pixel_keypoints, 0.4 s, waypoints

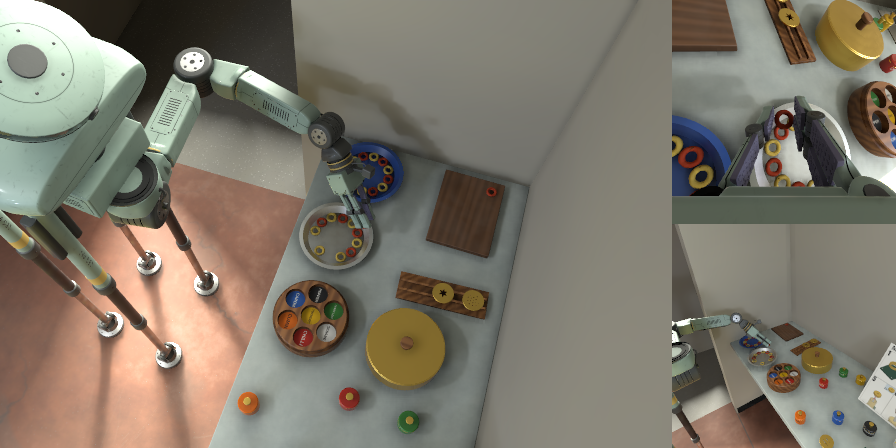R 74 -17 1561, 39 83 39, -55 55 -62, 25. Base. Camera 1473, 1 -44 -90

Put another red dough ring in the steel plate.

R473438502495495499487507502
